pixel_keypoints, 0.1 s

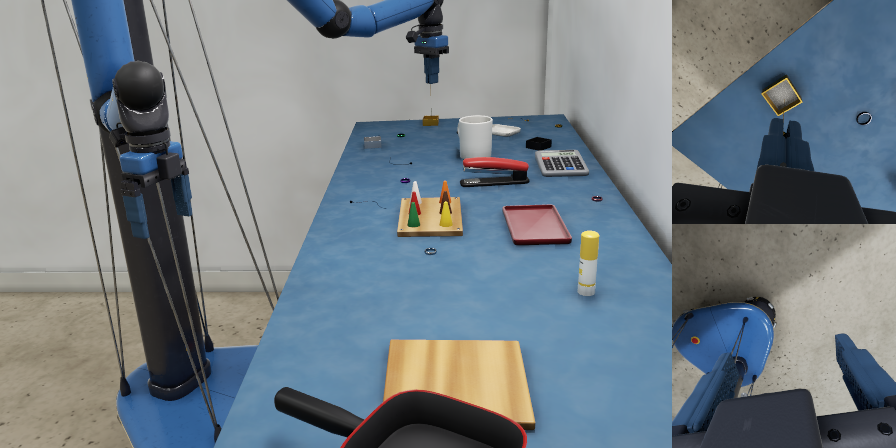R -289 -8 1158, 7 93 37, -50 36 -79, 94. L 278 -421 2010, 7 93 37, 57 27 -78, 4. Base. Camera 1370, -7 -93 -37

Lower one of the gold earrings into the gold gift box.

L593228503596292505592291501 B500500500
